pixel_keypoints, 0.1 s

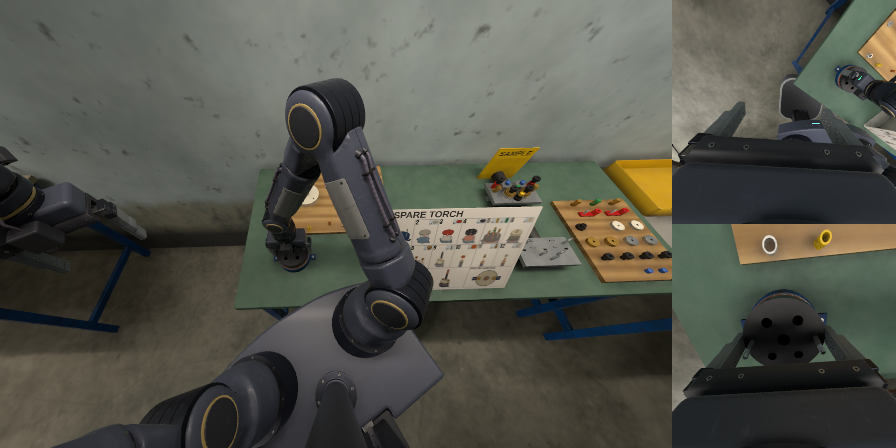R -149 95 767, 0 51 86, 100 -4 2, 110. L -408 42 389, 0 52 86, 85 -45 27, 110. Base. Head -32 59. Camera 765, 0 -52 -86

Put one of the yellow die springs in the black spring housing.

R448510476436537480475535480 L182475499306509500222562500 B500500500 E500500
